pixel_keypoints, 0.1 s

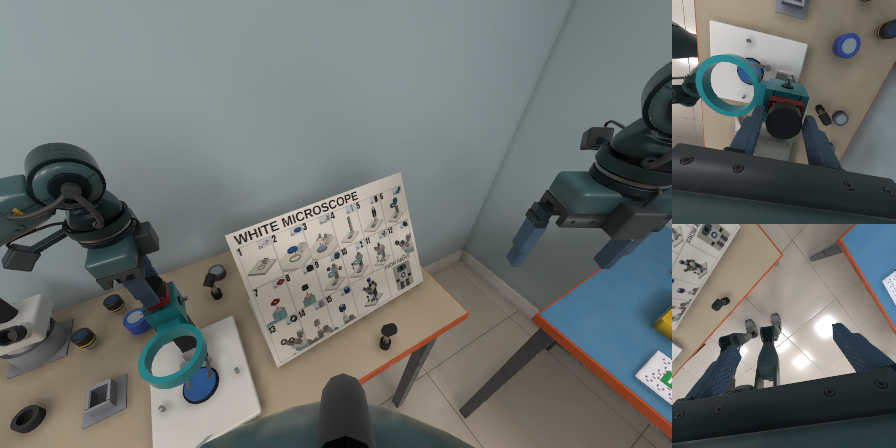R 305 45 372, -1 75 66, 100 2 -1, 110. L -305 102 448, 0 75 66, -47 -59 66, 46. Base. Camera 610, 0 -75 -66

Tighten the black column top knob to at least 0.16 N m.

R784436500 L274512500313573493314612507
